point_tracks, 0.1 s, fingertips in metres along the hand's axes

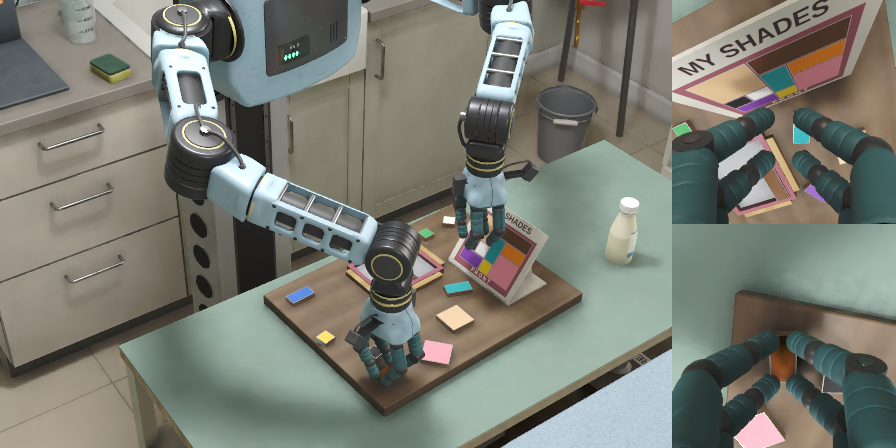R 78 215 1552, 0 80 60, -76 -40 52, 4, tips 19 -11 131, 19 10 131, -19 9 131, -19 -11 131. L 232 18 1691, 0 79 61, 24 59 -77, 12, tips 19 14 131, 19 -14 131, -19 -14 131, -19 15 131. Base. Camera 1154, 0 -80 -61
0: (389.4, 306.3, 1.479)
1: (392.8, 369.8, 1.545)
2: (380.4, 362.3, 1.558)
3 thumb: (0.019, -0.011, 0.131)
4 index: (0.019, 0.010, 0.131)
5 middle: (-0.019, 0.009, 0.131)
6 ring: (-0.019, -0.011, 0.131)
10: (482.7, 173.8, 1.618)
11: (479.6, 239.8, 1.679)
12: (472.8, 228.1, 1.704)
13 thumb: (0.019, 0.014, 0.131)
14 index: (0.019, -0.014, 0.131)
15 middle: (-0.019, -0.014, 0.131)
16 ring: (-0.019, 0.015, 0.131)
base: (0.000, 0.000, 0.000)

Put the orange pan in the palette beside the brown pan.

0: (389.0, 301.6, 1.478)
1: (391.5, 364.7, 1.546)
2: (381.1, 358.5, 1.556)
3 thumb: (0.019, 0.000, 0.127)
4 index: (0.019, -0.004, 0.125)
5 middle: (-0.019, -0.004, 0.126)
6 ring: (-0.019, 0.002, 0.126)
10: (482.7, 174.1, 1.618)
11: (479.7, 240.2, 1.679)
12: (472.9, 228.3, 1.704)
14 index: (0.019, -0.015, 0.131)
15 middle: (-0.019, -0.015, 0.131)
